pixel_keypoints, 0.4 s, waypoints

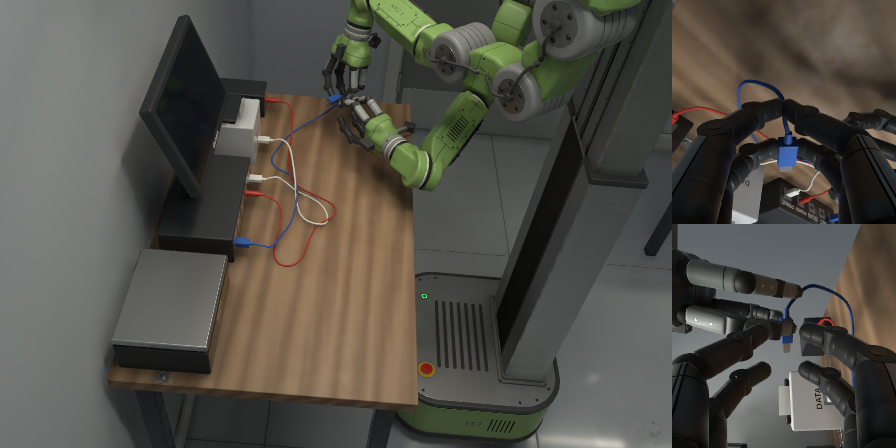R 29 -259 1570, -60 -59 54, -4 70 72, 23, tips 19 -19 145, 18 20 146, -18 20 146, -18 -20 146. L 11 -305 1616, -22 76 61, 69 57 -46, 0, tips 18 3 146, 18 -6 147, -18 -10 145, -18 17 146. Base. Camera 1086, 6 -68 -73

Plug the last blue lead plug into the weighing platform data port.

R544371501512316499510343502t500497502i500501500m500500500r500499500 L515238499507310500501304500t500476485i500537473m500531481r500464480 B500500500
